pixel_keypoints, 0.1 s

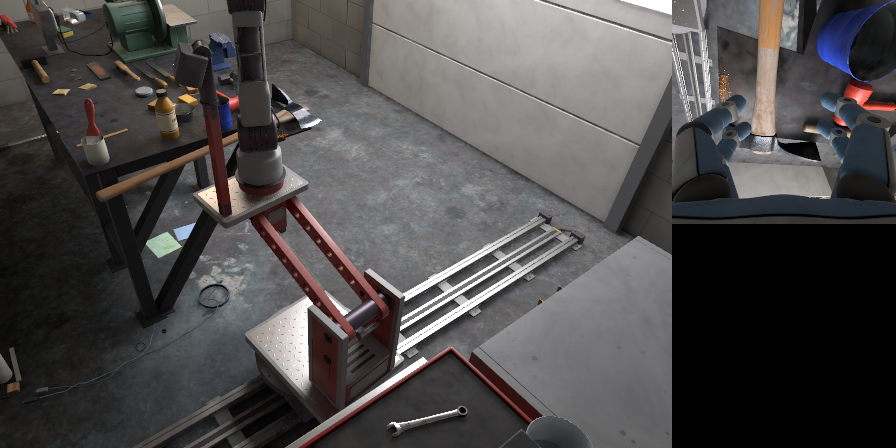R -325 -497 2000, -3 65 76, -80 -47 37, 83, tips 18 -50 146, 18 49 147, -18 49 146, -18 -50 146. Base. Camera 1054, 2 -77 -64

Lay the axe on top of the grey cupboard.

R425271523437320518418303522t500500500i500500500m500500500r500500500
